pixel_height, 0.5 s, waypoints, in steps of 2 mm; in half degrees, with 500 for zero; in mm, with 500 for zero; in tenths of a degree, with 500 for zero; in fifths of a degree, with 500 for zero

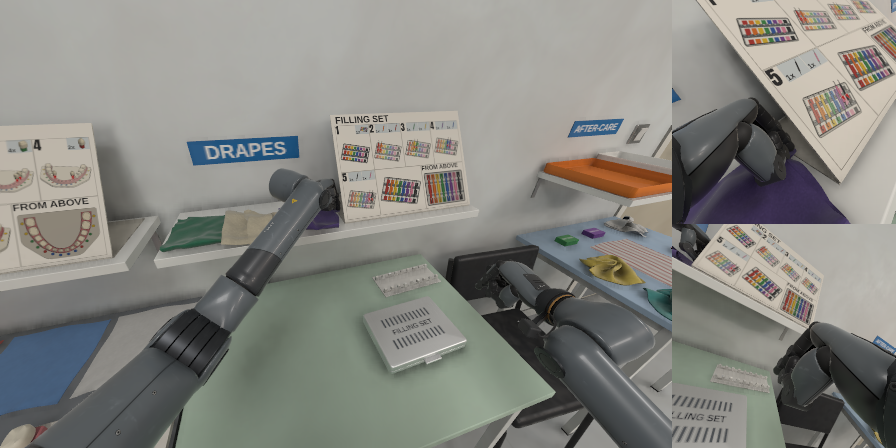R 344 412 426, -20 80 56, 3 -57 82, 0, tips 24 43 81, 23 47 124, 6 44 75, -13 40 67. L -2 327 674, 37 88 31, -18 39 -90, 0, tips 23 -44 81, 23 -46 123, 6 -44 75, -13 -40 67. Base. Head 0 30. Camera 1452, 0 50 87, 100 0 0

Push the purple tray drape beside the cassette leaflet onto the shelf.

R482285520t500501500i500501500m500500500r500500501 L333205562500500500500t500500500i500500500m500500500r500500500
